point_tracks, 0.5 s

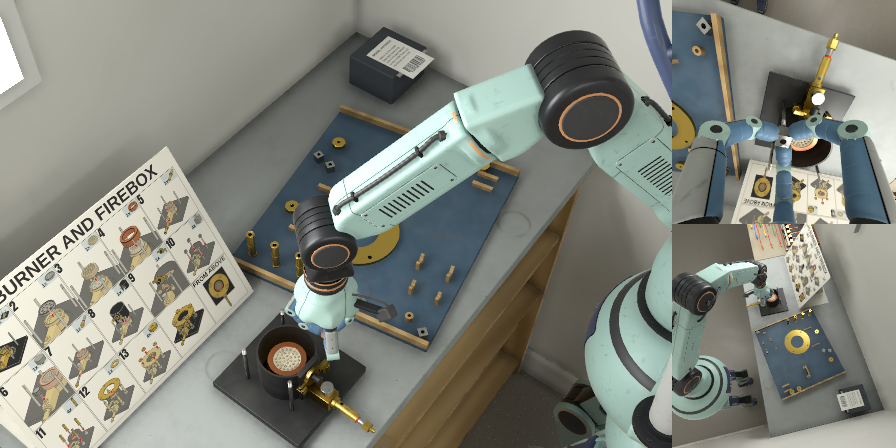R -12 165 1288, 1 61 79, -79 49 -37, 13, tips 0 -15 132, 14 7 132, -12 7 132. Base. Camera 1229, 0 -62 -78
0: (325.5, 289.5, 1.194)
1: (335.5, 328.1, 1.295)
2: (317.7, 340.1, 1.282)
3: (0.000, -0.015, 0.132)
4: (0.014, 0.007, 0.132)
5: (-0.012, 0.007, 0.132)
base: (0.000, 0.000, 0.000)

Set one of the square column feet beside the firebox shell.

0: (325.5, 294.8, 1.204)
1: (331.8, 335.1, 1.302)
2: (321.2, 342.2, 1.295)
3: (0.000, -0.009, 0.128)
4: (0.006, 0.002, 0.128)
5: (-0.004, 0.003, 0.126)
